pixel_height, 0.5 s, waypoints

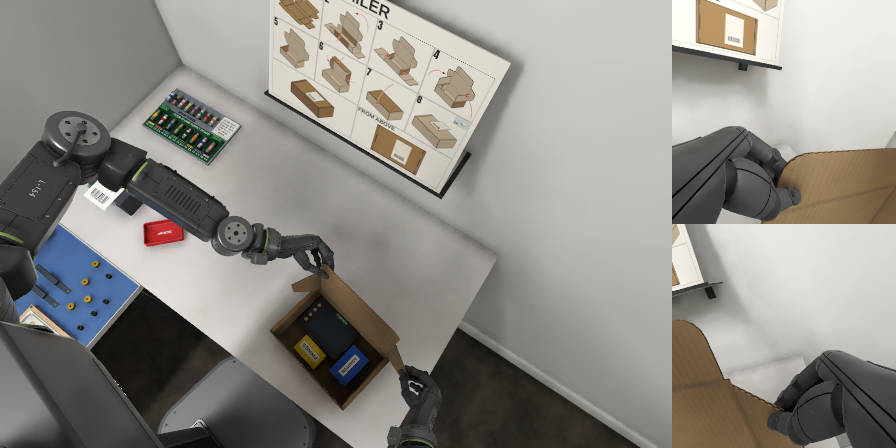R 138 919 50, -41 57 71, 87 0 50, 0, tips 13 34 104, 15 45 105, 4 44 105, -11 43 102, -23 41 92. L -18 858 237, 56 57 -60, -73 1 -68, 0, tips 14 -35 104, 20 -45 105, 4 -44 105, -11 -43 102, -24 -42 92. Base. Camera 1112, 0 93 37, 100 0 0

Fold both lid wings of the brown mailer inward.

R387374187500550500500t503528485i501486493m500492496r501496498l500500500 L324273254501500499500t503472485i496516492m500507496r501505498l500500500 B500500500
